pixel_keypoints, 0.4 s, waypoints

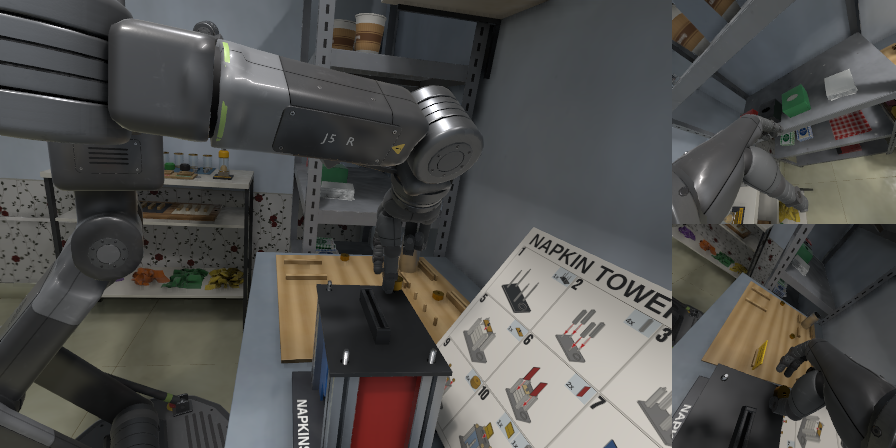R 70 68 501, -9 95 30, 6 -29 95, 37, tips 14 18 125, 24 69 125, 6 69 125, -10 40 64, -21 39 58. L -323 -411 1209, -9 95 30, -88 6 -46, 96, tips 15 12 123, 21 -106 124, 4 -106 125, -13 -107 122, -28 -104 102. Base. Camera 399, 9 -95 -30

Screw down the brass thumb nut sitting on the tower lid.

R562441542551571554549553528t502512498i500500500m500500500r500500501l500500501 L405261501387315501421320501 B500500500
